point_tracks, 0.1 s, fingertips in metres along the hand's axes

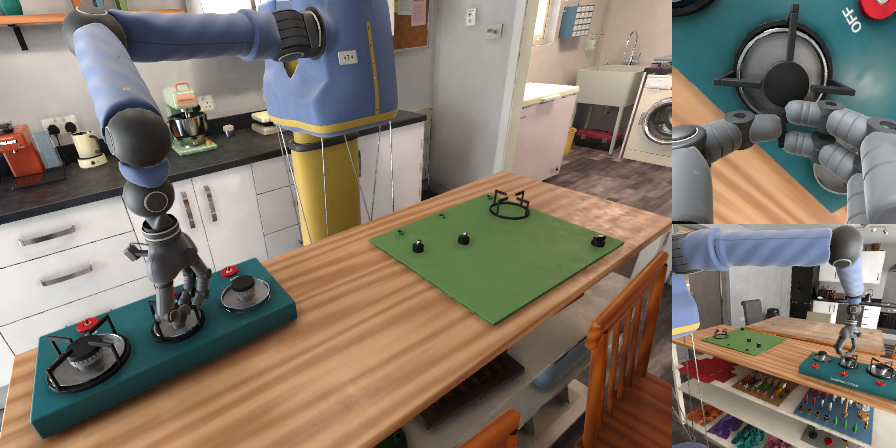R -299 174 753, 4 85 53, 16 -53 83, 0, tips 0 -12 158, 15 10 159, -15 9 160. Base. Camera 584, -7 -88 -47
0: (172.2, 262.0, 0.689)
1: (185.8, 312.2, 0.744)
2: (190.7, 305.1, 0.761)
3 thumb: (0.000, -0.012, 0.158)
4 index: (0.015, 0.010, 0.159)
5 middle: (-0.015, 0.009, 0.160)
base: (0.000, 0.000, 0.000)

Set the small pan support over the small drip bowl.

0: (172.2, 261.9, 0.689)
1: (185.8, 312.2, 0.744)
2: (190.6, 305.1, 0.761)
3 thumb: (0.000, -0.014, 0.158)
4 index: (0.015, 0.011, 0.159)
5 middle: (-0.015, 0.010, 0.160)
